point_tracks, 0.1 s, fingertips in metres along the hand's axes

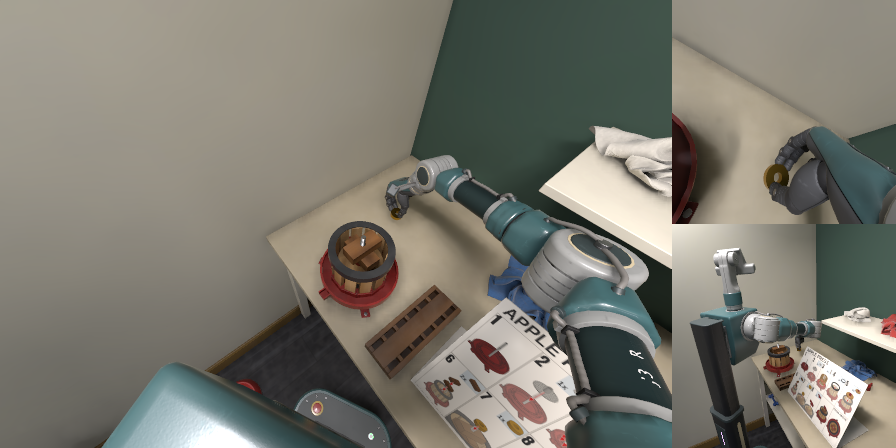R 186 -43 794, 7 69 72, -40 -64 66, 22, tips 16 26 124, 24 63 125, 6 64 125, -10 40 61, -21 40 55. Base. Camera 691, 0 -60 -80
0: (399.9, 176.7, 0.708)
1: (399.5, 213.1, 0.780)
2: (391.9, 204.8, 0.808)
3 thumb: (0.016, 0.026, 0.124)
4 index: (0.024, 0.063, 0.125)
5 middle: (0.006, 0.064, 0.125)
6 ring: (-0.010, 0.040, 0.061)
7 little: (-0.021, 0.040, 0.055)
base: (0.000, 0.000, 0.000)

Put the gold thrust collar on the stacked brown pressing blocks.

0: (401.8, 165.5, 0.659)
1: (398.1, 204.4, 0.735)
2: (393.9, 198.5, 0.754)
3 thumb: (0.017, 0.040, 0.120)
4 index: (0.023, 0.057, 0.123)
5 middle: (0.006, 0.056, 0.122)
6 ring: (-0.010, 0.040, 0.059)
7 little: (-0.021, 0.040, 0.054)
